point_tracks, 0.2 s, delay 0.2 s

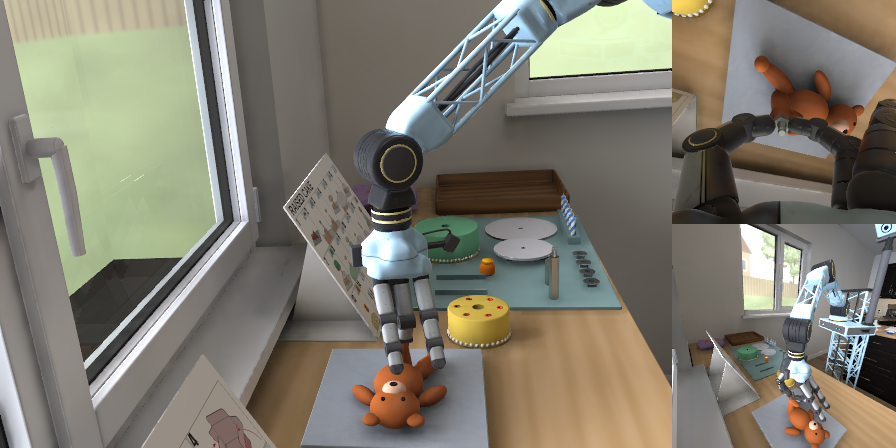R 99 171 1110, 8 96 28, 13 27 -96, 14, tips 0 -23 157, 30 121 161, 0 15 160, -30 124 158. Camera 1398, -9 -95 -31
0: (393.5, 260.1, 1.077)
1: (395.9, 328.1, 1.126)
2: (400.6, 337.2, 1.093)
3: (0.000, -0.023, 0.157)
4: (0.030, 0.121, 0.161)
5: (0.000, 0.015, 0.160)
6: (-0.030, 0.124, 0.158)

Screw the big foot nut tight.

0: (393.7, 259.7, 1.077)
1: (400.0, 329.9, 1.118)
2: (393.4, 334.7, 1.102)
3: (0.000, -0.007, 0.150)
4: (0.030, 0.109, 0.169)
5: (0.000, -0.008, 0.146)
6: (-0.030, 0.111, 0.168)
